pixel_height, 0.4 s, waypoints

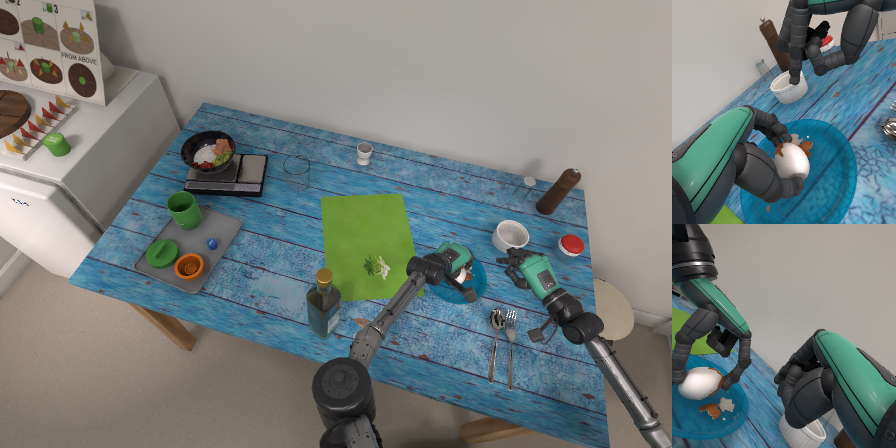R 444 819 434, -32 67 67, -30 -74 60, 0, tips 21 44 80, 17 48 125, 6 44 74, -10 40 66, -22 38 60. L 355 884 435, 30 95 6, -65 25 -72, 46, tips 15 -12 124, 24 -72 125, 6 -74 126, -10 -43 56, -22 -42 51. Base. Camera 923, 3 84 55, 100 -3 0

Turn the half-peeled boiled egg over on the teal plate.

R500260104t501501501i500500500m500500500r500500500l500500500 L459271039528543529485t501484498i499507499m500508498r500500500l501500500 B500500500
